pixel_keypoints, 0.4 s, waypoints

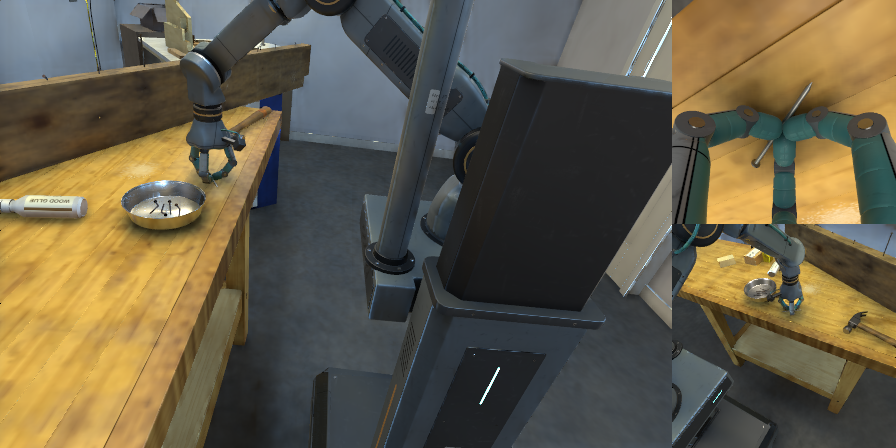R -296 -104 936, -13 84 52, -86 17 -48, 2, tips 0 -10 132, 7 4 133, -7 4 132. Camera 1339, 12 -84 -52

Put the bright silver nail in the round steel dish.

R373351492377424491371426494t500503498i496498497m504498497
